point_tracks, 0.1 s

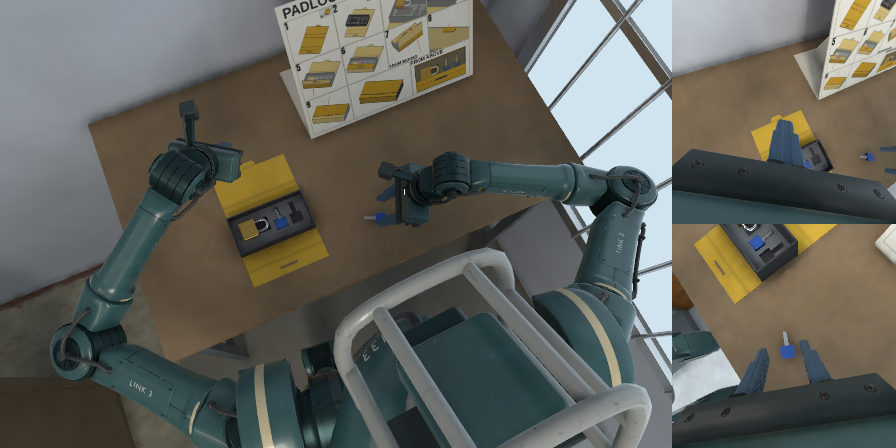R 99 -29 1021, -47 27 84, 1 -95 31, 43. L -203 -137 901, 11 -33 94, 98 20 -5, 0. Base. Camera 1030, 1 -29 -96
0: (418.5, 190.0, 0.920)
1: (383.3, 223.5, 1.012)
2: (382.6, 194.5, 1.031)
10: (199.2, 162.4, 0.789)
11: (228.9, 149.0, 0.901)
12: (218.3, 146.9, 0.902)
base: (0.000, 0.000, 0.000)

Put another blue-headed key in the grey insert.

0: (416.9, 194.0, 0.937)
1: (381.7, 225.6, 1.029)
2: (382.5, 197.1, 1.048)
10: (199.4, 162.6, 0.789)
11: (229.0, 149.2, 0.901)
12: (218.4, 147.1, 0.902)
